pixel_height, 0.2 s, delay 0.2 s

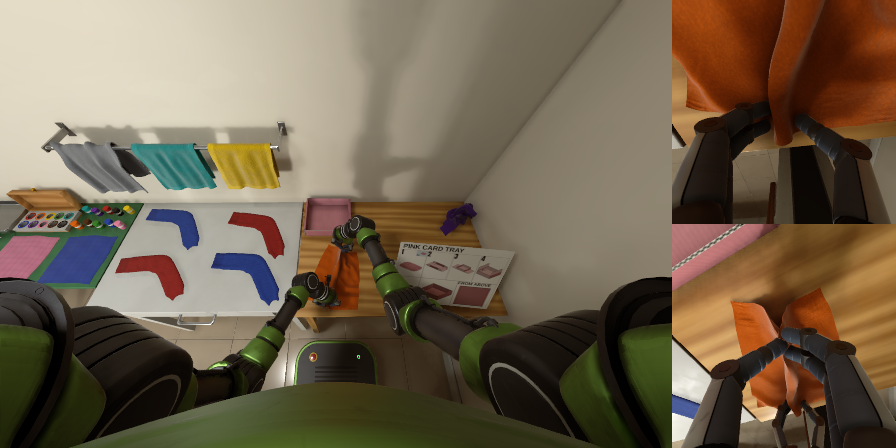R 30 926 461, 0 100 0, 94 0 -33, 0, tips 0 -5 141, 12 6 144, -12 6 144. L -39 1003 234, 0 100 0, 97 0 -23, 26, tips 0 21 145, 12 -22 146, -12 -22 146. Base. Head 0 57. Camera 1020, 0 84 54, 100 0 0

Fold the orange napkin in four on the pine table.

R341247094t500512494i500490496m500489495 L326302014500500500474t500485496i500513498m500513498 B500500500
